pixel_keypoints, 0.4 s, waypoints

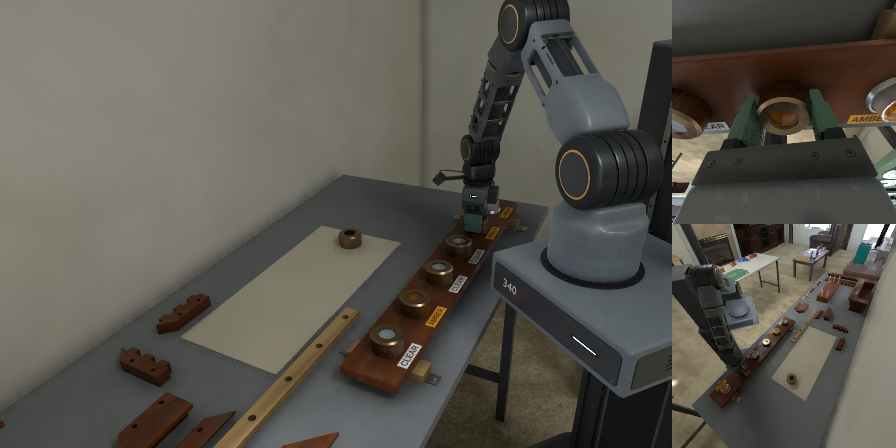R 344 -7 1328, 6 89 45, 41 -43 80, 57. Base. Camera 1474, -6 -89 -45

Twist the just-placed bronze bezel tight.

R640426500633503504642485497 B500500500
